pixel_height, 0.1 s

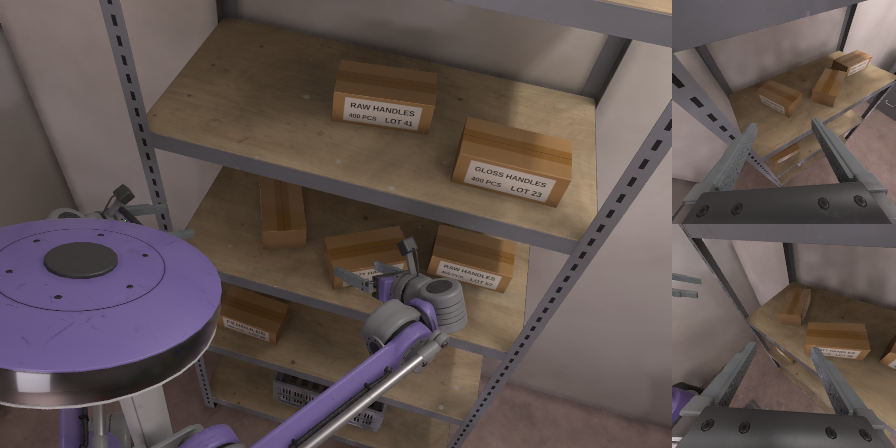R 111 898 639, -48 57 67, 88 27 40, 80. L -262 896 737, 57 54 62, 73 1 -68, 80. Camera 1186, 5 77 64, 100 -7 0

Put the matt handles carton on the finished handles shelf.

R357268278497498496500 L185220279503505504500
